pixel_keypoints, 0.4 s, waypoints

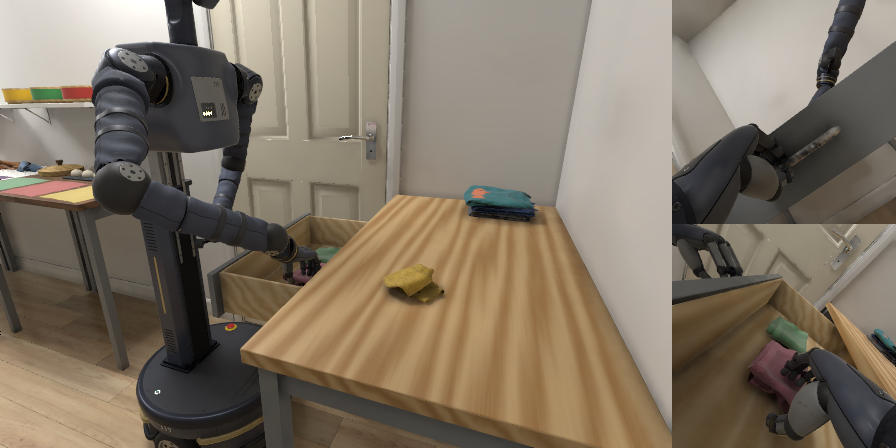R -101 153 1023, 9 87 48, 37 -48 80, 57, tips 15 13 124, 21 85 125, 4 86 125, -13 82 122, -27 84 109. L -235 90 1195, 73 66 -18, -50 69 53, 0, tips 16 -42 122, 19 -56 124, 5 -55 124, -12 -55 121, -28 -58 109. Base. Camera 1172, -2 -95 -32

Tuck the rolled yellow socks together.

R454503483452574481470548485t500496500i500500501m500499500r500503500l500503500 L399502501422541501425535501t503475487i500515494m500505498r500503498l501502499 B500500500
